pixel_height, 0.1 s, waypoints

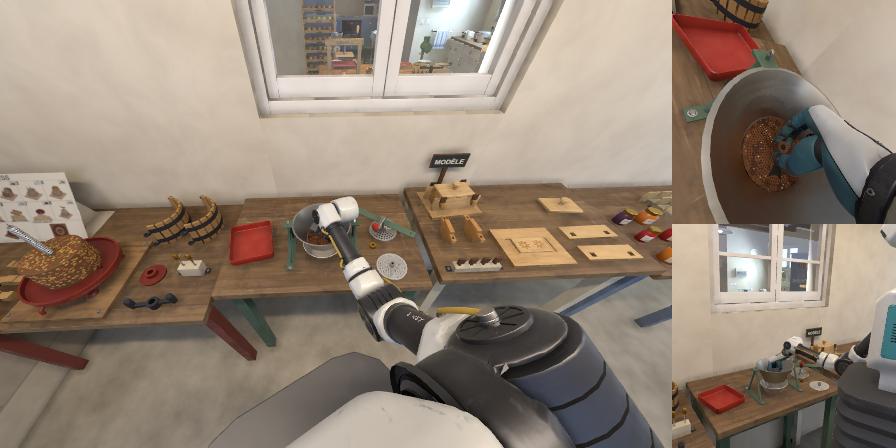R -53 661 571, 0 100 0, -63 0 78, 12, tips 15 32 124, 23 58 126, 6 60 125, -10 40 63, -21 39 57. Base. Head -29 47. Camera 760, 0 73 69, 100 0 0

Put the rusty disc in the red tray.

R322233099500500500488t501518494i498490496m500491496r500500498l500501498 B500500500 E502500
